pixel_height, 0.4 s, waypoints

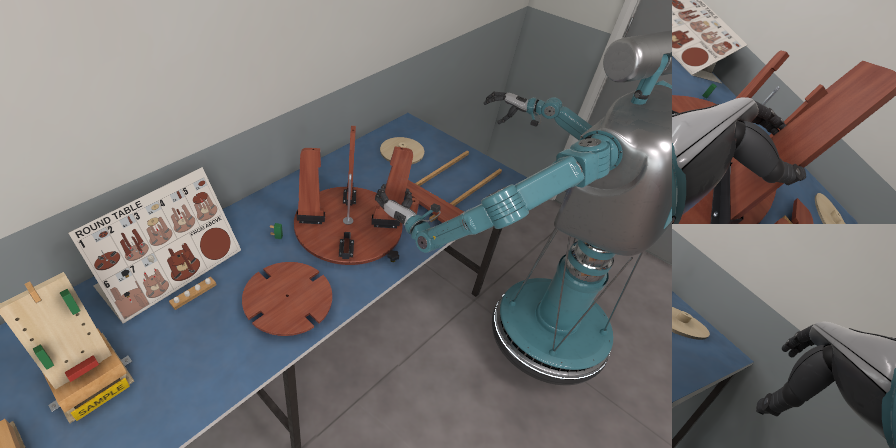R 667 1079 1786, -59 74 31, -62 -67 42, 84, tips 15 -3 124, 21 96 126, 4 96 125. L 210 1042 1235, 6 0 100, 100 8 -6, 60, tips 13 -9 124, 21 -83 125, 4 -85 125. Base. Camera 1216, 1 70 72, 100 -2 0

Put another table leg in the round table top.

R493111137t500500500i500501500 L392190168499500495486t504467494i499521497m500513498
